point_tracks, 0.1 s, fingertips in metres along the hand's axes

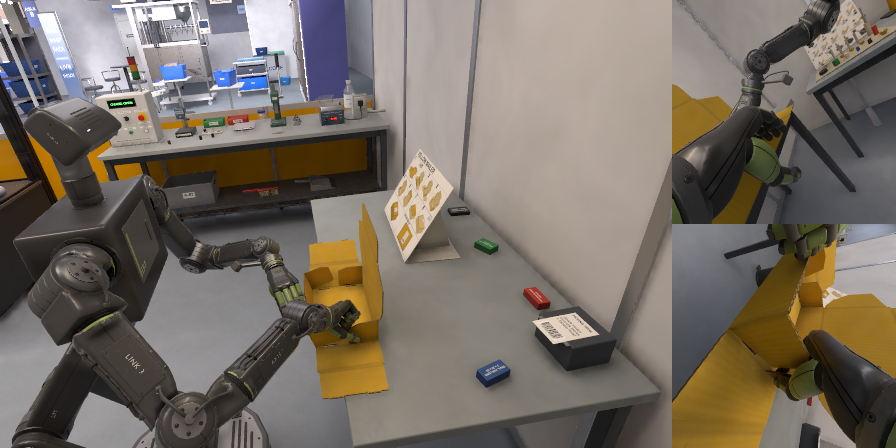R 52 288 987, 70 64 32, 2 -47 88, 0, tips 14 35 124, 18 45 124, 7 45 62, -10 43 56, -22 42 51. L -139 256 1067, 28 96 -1, -33 10 94, 60, tips 15 -10 125, 21 -84 125, 4 -84 125, -13 -85 122, -27 -87 109. Base. Camera 1530, -8 -88 -47
0: (322.3, 307.7, 0.949)
1: (355.2, 336.7, 0.978)
2: (355.0, 331.1, 0.996)
3 thumb: (0.014, 0.035, 0.124)
4 index: (0.018, 0.045, 0.124)
5 middle: (0.007, 0.045, 0.062)
6 ring: (-0.010, 0.043, 0.056)
7 little: (-0.022, 0.042, 0.051)
10: (273.5, 273.0, 1.068)
11: (282.6, 312.4, 1.105)
12: (288.6, 315.9, 1.030)
13 thumb: (0.015, -0.010, 0.125)
14 index: (0.021, -0.084, 0.125)
15 middle: (0.004, -0.084, 0.125)
16 ring: (-0.013, -0.085, 0.122)
17 little: (-0.027, -0.087, 0.109)
base: (0.000, 0.000, 0.000)

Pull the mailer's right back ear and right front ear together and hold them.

0: (322.5, 308.6, 0.950)
1: (355.1, 337.8, 0.980)
2: (354.9, 332.2, 0.997)
3 thumb: (0.025, 0.069, 0.106)
4 index: (0.024, 0.017, 0.106)
5 middle: (0.007, 0.045, 0.063)
6 ring: (-0.011, 0.043, 0.056)
7 little: (-0.022, 0.042, 0.050)
10: (281.2, 267.9, 1.063)
11: (290.1, 307.7, 1.099)
12: (296.6, 310.8, 1.024)
13 thumb: (0.015, -0.009, 0.125)
17 little: (-0.027, -0.086, 0.109)
